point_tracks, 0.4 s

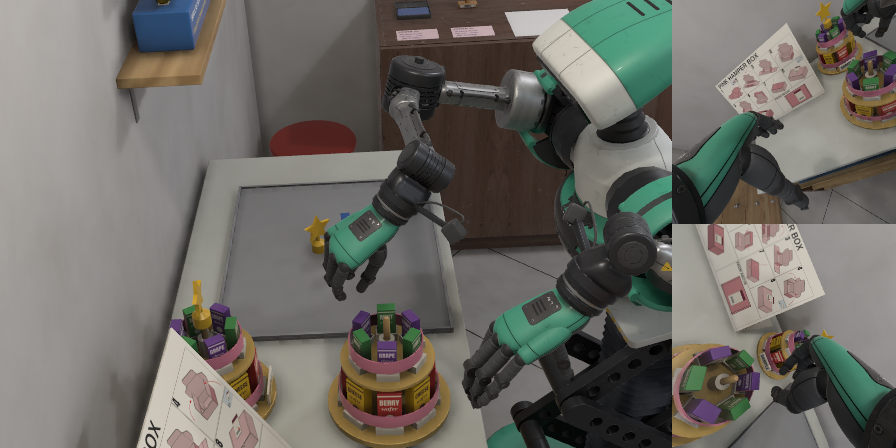R 23 97 1266, -11 69 71, -85 31 -43, 9, tips 15 29 124, 16 63 125, 6 44 74, -10 40 66, -21 39 60. L 221 185 1028, 6 82 57, 99 -13 8, 96, tips 15 12 123, 21 -106 124, 4 -106 125, -13 -107 122, -28 -104 102. Base. Camera 1009, -6 -82 -57
0: (360.7, 233.4, 1.180)
1: (358.7, 285.2, 1.272)
2: (342.0, 292.0, 1.260)
3: (0.015, 0.029, 0.124)
4: (0.016, 0.063, 0.125)
5: (0.006, 0.044, 0.074)
6: (-0.010, 0.040, 0.066)
7: (-0.021, 0.039, 0.060)
10: (524.7, 300.0, 0.960)
11: (564.8, 369.7, 1.033)
12: (471.5, 383.7, 1.023)
13: (0.015, 0.012, 0.123)
14: (0.021, -0.106, 0.124)
15: (0.004, -0.106, 0.125)
16: (-0.013, -0.107, 0.122)
17: (-0.028, -0.104, 0.102)
base: (0.000, 0.000, 0.000)

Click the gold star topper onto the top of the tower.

0: (348.0, 192.1, 1.269)
1: (344.1, 247.4, 1.355)
2: (333.4, 256.8, 1.335)
4: (0.016, 0.064, 0.125)
5: (0.006, 0.044, 0.073)
10: (524.4, 299.4, 0.960)
11: (564.7, 369.2, 1.033)
12: (471.3, 383.2, 1.024)
